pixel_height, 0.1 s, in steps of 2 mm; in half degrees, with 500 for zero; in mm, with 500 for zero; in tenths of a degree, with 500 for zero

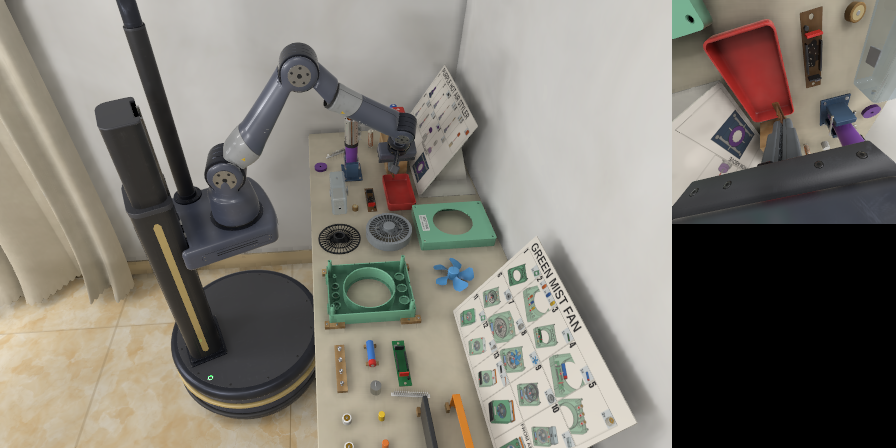R 154 897 1229, -6 90 44, -99 -1 -11, 2. Base. Camera 1764, -2 68 73, 100 3 0

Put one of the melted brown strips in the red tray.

R392174417508508500498
